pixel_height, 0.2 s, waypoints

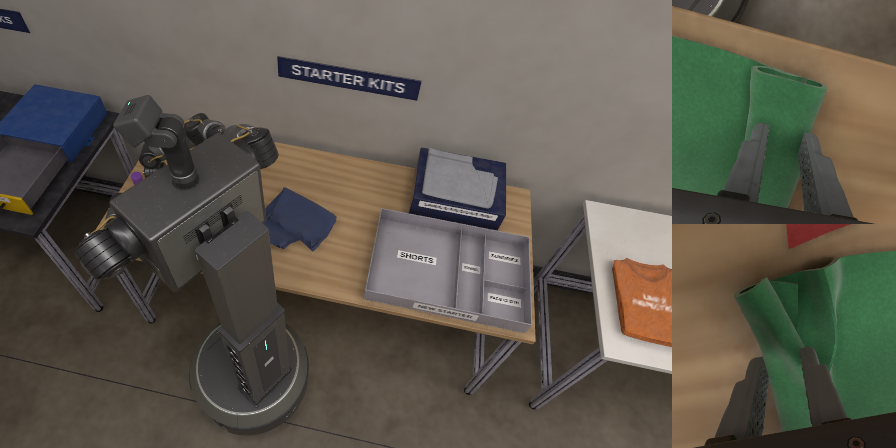R -624 1626 1240, 0 100 0, 98 0 -20, 27. L -652 1634 1074, -9 100 2, -98 -9 19, 25. Base. Camera 1681, 4 81 58, 100 -5 0

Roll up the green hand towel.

R168204055 L153238048500500499500 B500500500
